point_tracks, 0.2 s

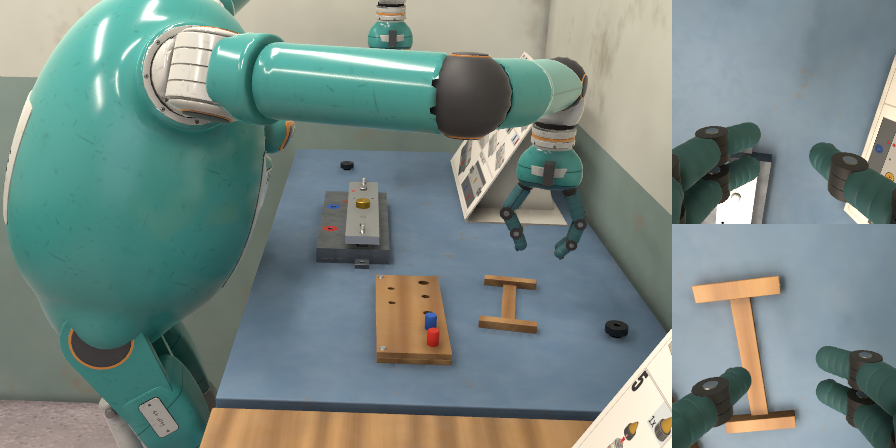R 300 28 1222, -2 94 35, 96 11 -25, 39, tips 0 -29 145, 12 28 147, -12 28 147. L 108 -266 1709, 0 94 35, 100 -2 6, 30, tips 0 24 145, 12 -22 147, -12 -22 147. Base. Camera 533, 2 -94 -34
0: (549.2, 163.1, 1.180)
1: (519.7, 239.6, 1.229)
2: (561.2, 244.4, 1.214)
3: (0.000, -0.029, 0.145)
4: (0.012, 0.028, 0.147)
5: (-0.012, 0.028, 0.147)
10: (389.4, 33.4, 1.668)
11: (399.9, 92.8, 1.711)
12: (375.8, 93.1, 1.708)
13: (0.000, 0.024, 0.145)
14: (0.012, -0.022, 0.147)
15: (-0.012, -0.022, 0.147)
base: (0.000, 0.000, 0.000)

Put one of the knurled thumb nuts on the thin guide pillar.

0: (590.9, 175.2, 1.131)
1: (559.6, 253.7, 1.183)
2: (603.0, 260.6, 1.161)
4: (0.012, 0.027, 0.147)
5: (-0.012, 0.027, 0.147)
10: (389.4, 33.5, 1.668)
11: (400.0, 93.0, 1.711)
12: (375.7, 93.2, 1.707)
13: (0.000, 0.024, 0.146)
14: (0.012, -0.023, 0.147)
15: (-0.012, -0.023, 0.147)
